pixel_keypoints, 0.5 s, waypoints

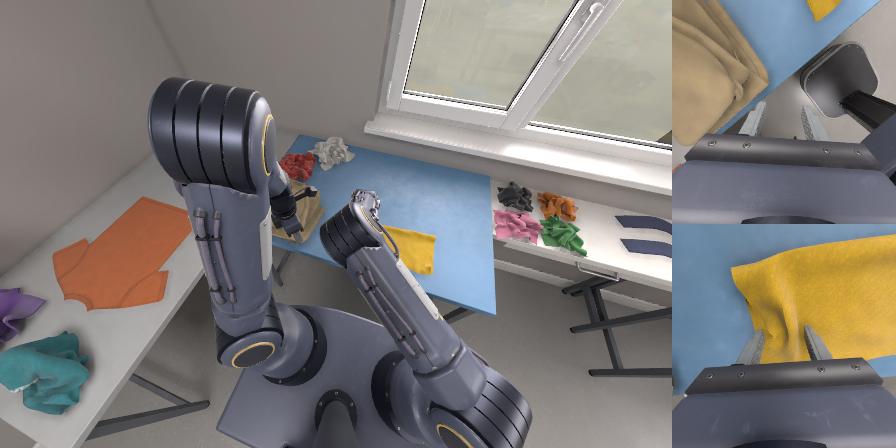R 96 55 877, 4 57 82, 95 24 -21, 57. L -129 27 720, 8 52 85, 44 74 -50, 51. Base. Camera 1555, 0 -56 -83

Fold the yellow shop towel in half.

R525494501517517499531523503 L449479500 B500500500
